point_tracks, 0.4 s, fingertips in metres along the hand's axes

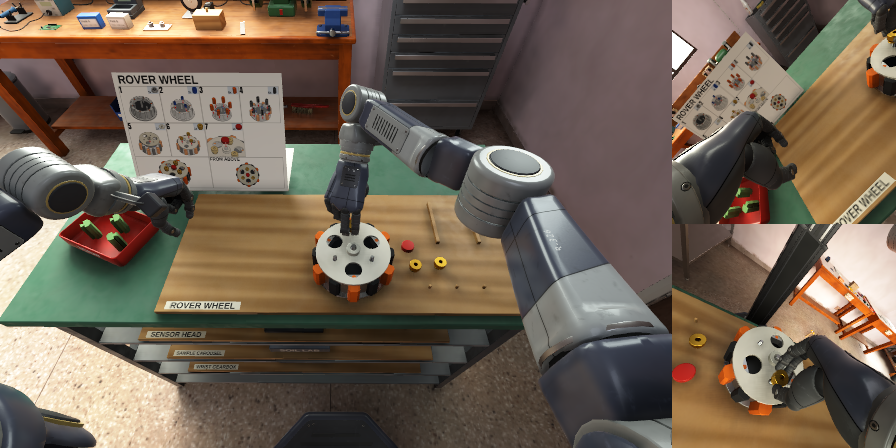R 37 -2 665, 0 62 78, -26 76 -60, 18, tips 15 30 124, 24 63 126, 6 63 125, -10 43 56, -22 42 51. L -295 -4 590, 0 61 79, -26 76 -59, 17, tips 15 -25 124, 15 -69 126, 6 -43 74, -10 -40 66, -21 -39 59. Base. Head 0 52. Camera 637, 0 -61 -79
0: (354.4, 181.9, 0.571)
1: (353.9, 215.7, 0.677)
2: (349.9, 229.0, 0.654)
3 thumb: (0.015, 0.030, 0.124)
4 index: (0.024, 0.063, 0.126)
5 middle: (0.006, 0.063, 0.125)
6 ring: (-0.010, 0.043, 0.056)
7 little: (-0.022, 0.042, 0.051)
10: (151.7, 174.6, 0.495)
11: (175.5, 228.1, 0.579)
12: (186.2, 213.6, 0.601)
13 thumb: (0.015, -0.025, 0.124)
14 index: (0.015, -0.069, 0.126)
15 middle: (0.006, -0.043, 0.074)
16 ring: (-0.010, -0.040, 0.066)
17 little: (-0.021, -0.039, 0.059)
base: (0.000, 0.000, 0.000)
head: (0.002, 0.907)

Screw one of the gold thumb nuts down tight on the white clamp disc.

0: (353.9, 182.9, 0.572)
1: (352.7, 218.7, 0.674)
2: (350.3, 227.0, 0.660)
3 thumb: (0.017, 0.047, 0.118)
4 index: (0.022, 0.054, 0.122)
5 middle: (0.006, 0.054, 0.122)
6 ring: (-0.011, 0.043, 0.056)
10: (151.6, 174.6, 0.495)
11: (175.4, 228.1, 0.579)
12: (186.2, 213.6, 0.601)
13 thumb: (0.014, -0.025, 0.124)
15 middle: (0.006, -0.043, 0.075)
16 ring: (-0.010, -0.041, 0.066)
17 little: (-0.021, -0.039, 0.060)
head: (0.003, 0.907)
